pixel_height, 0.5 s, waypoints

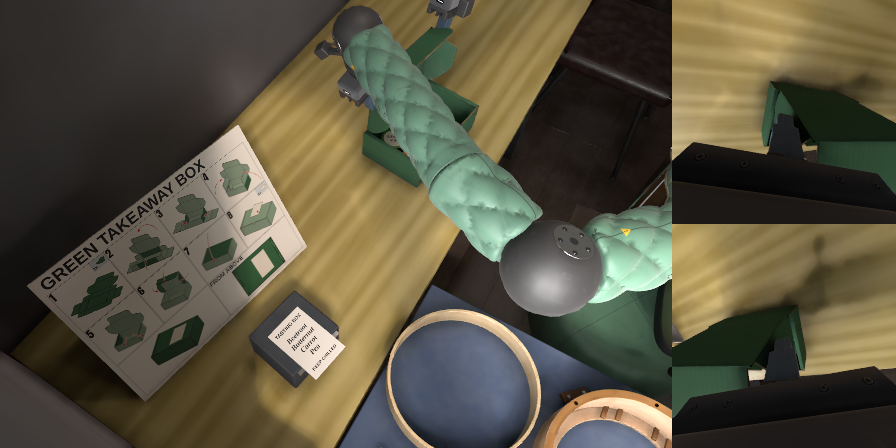R 227 795 987, -16 97 -20, 62 26 74, 0. L 71 794 799, 16 97 20, 62 -26 74, 0. Camera 976, 0 84 54, 100 0 0

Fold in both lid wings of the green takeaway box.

R445051171500500500501 L382109172500500500500
